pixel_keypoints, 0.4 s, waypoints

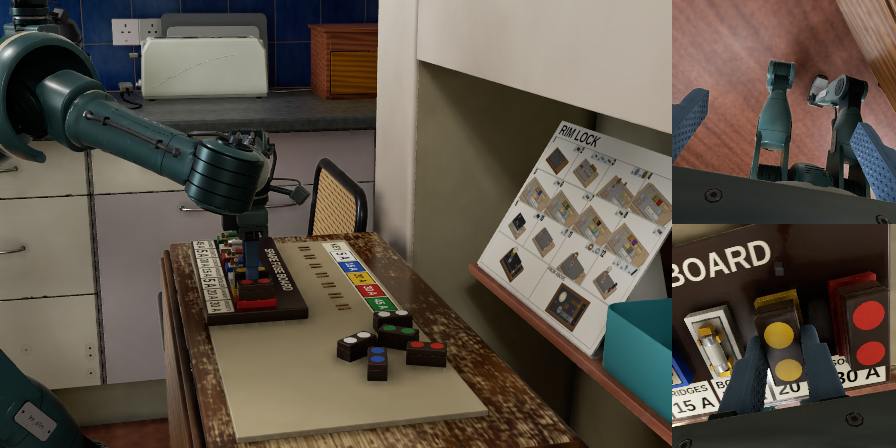R -141 79 1468, 0 96 27, 21 27 -94, 26. L -567 -254 1674, 0 96 27, 80 17 -57, 110. Base. Camera 1294, 1 -96 -27

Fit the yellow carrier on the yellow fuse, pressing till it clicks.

R414480503414580494415585511 L197202500224303500183295500 B500500500
